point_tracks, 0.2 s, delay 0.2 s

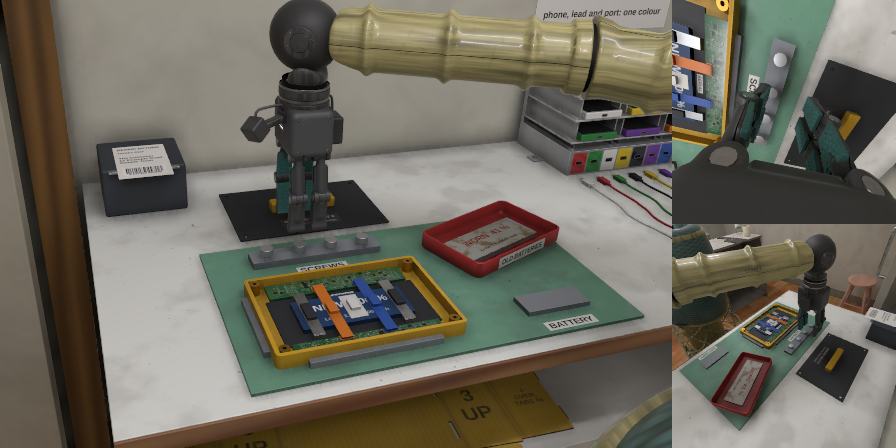R -47 -21 973, -5 89 46, -34 -45 83, 45. Camera 513, 5 -88 -47
0: (302.4, 122.1, 0.918)
1: (307.2, 218.0, 0.946)
2: (292.8, 197.0, 1.000)

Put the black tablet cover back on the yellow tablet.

0: (304.0, 99.6, 1.002)
1: (308.3, 188.1, 1.032)
2: (295.0, 169.8, 1.085)
